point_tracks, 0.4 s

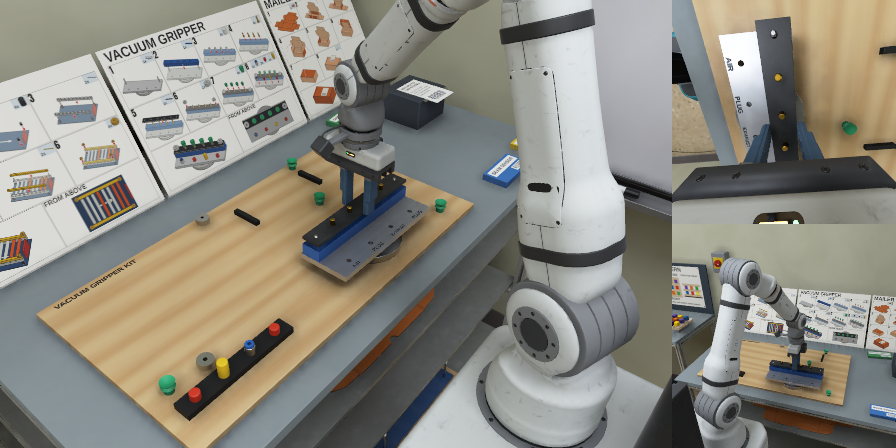R 38 -38 1037, 0 80 60, -77 -38 50, 35. Base. Camera 680, 1 -80 -60
0: (358.9, 140.1, 0.965)
1: (369.8, 206.8, 1.024)
2: (344.6, 195.2, 1.051)
base: (0.000, 0.000, 0.000)

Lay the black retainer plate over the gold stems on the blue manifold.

0: (358.8, 144.2, 0.965)
1: (361.5, 206.8, 1.032)
2: (352.4, 202.6, 1.043)
